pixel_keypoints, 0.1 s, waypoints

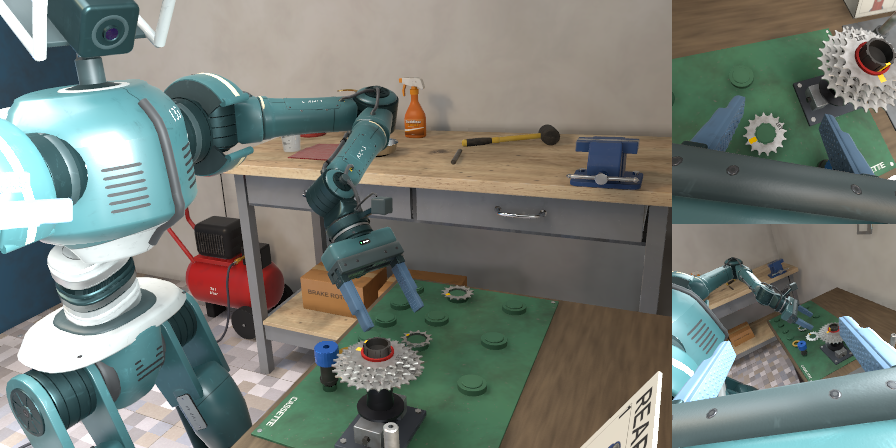R -285 -27 578, 74 -9 67, 67 26 -70, 110. L 80 128 886, 43 84 -33, -85 24 -47, 79. Base. Camera 536, -7 -94 -33

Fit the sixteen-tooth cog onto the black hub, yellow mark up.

R096469500 L527567544530686546585657536 B500500500
